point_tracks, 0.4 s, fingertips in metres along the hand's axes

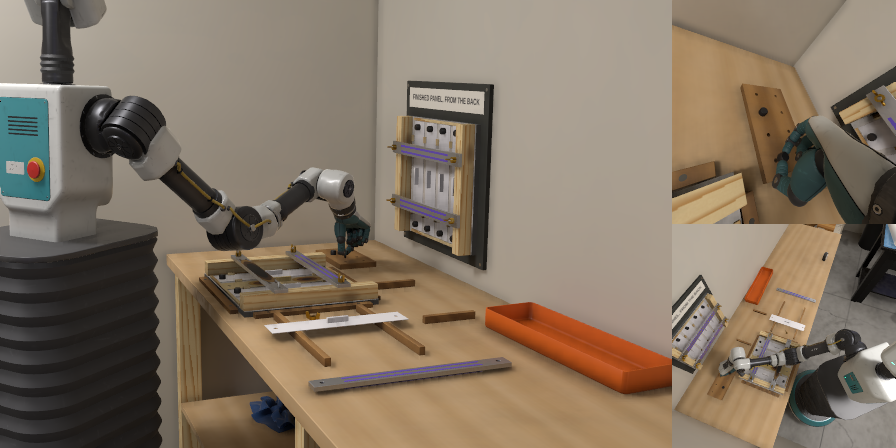R 28 82 2230, -1 98 18, 40 -16 90, 4, tips 18 33 106, 19 59 108, 7 45 63, -10 43 55, -22 42 50. Base. Camera 509, 1 -98 -18
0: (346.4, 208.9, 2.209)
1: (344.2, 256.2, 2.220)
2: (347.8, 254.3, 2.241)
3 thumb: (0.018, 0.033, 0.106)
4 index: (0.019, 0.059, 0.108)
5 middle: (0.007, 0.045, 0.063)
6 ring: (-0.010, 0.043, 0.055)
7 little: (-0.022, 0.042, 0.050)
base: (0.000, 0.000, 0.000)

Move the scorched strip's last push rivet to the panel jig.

0: (346.8, 214.1, 2.211)
1: (344.9, 261.1, 2.223)
2: (347.9, 259.5, 2.241)
3 thumb: (0.018, 0.039, 0.104)
4 index: (0.020, 0.051, 0.103)
7 little: (-0.022, 0.042, 0.051)
